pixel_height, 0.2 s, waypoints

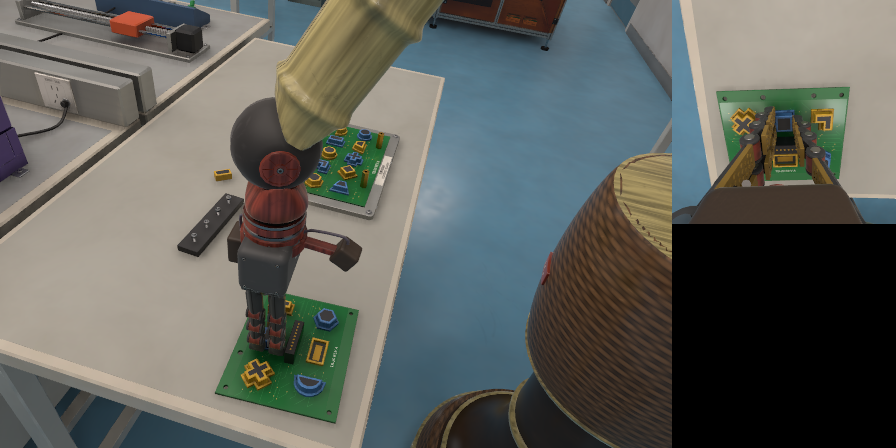R -29 502 366, 0 100 0, 19 0 98, 21. Camera 531, 7 65 76, 99 -11 0

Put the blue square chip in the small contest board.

R270330027500502500506
